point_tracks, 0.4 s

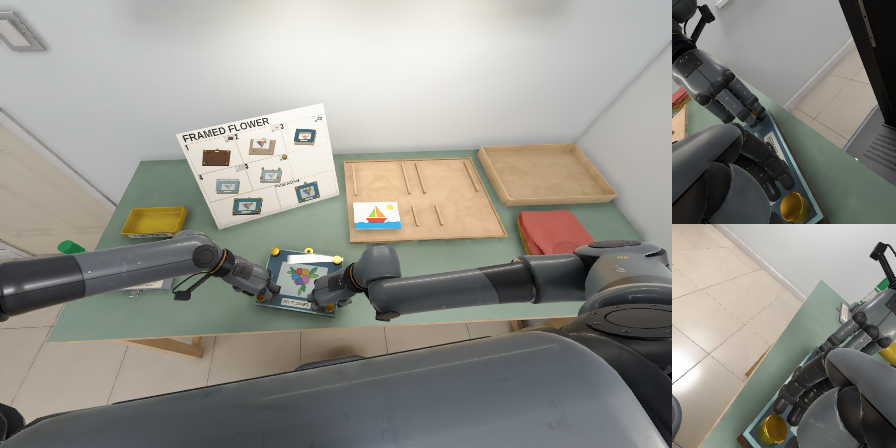R -14 208 657, 0 54 84, -100 6 -4, 30, tips 17 23 123, 26 70 125, 6 70 125, -13 41 67. L -201 185 670, -1 55 83, -99 -14 9, 31, tips 16 -23 124, 26 -70 124, 6 -71 124, -13 -41 67. Base. Head -9 57. Camera 1470, 0 -54 -84
0: (328.8, 288.7, 0.555)
1: (339.3, 302.8, 0.658)
2: (319.8, 304.2, 0.656)
3: (0.017, 0.023, 0.123)
4: (0.026, 0.070, 0.125)
5: (0.006, 0.070, 0.125)
6: (-0.013, 0.041, 0.067)
10: (245.8, 276.2, 0.570)
11: (249.6, 291.7, 0.672)
12: (268.1, 294.9, 0.668)
13: (0.016, -0.023, 0.124)
14: (0.026, -0.070, 0.124)
15: (0.006, -0.071, 0.124)
16: (-0.013, -0.041, 0.067)
base: (0.000, 0.000, 0.000)
head: (-0.156, 0.996)

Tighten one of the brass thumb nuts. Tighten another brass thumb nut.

0: (328.7, 288.7, 0.557)
1: (339.3, 302.8, 0.659)
2: (319.7, 304.2, 0.657)
5: (0.006, 0.069, 0.124)
10: (245.9, 276.3, 0.572)
11: (249.8, 291.9, 0.674)
12: (268.2, 295.0, 0.670)
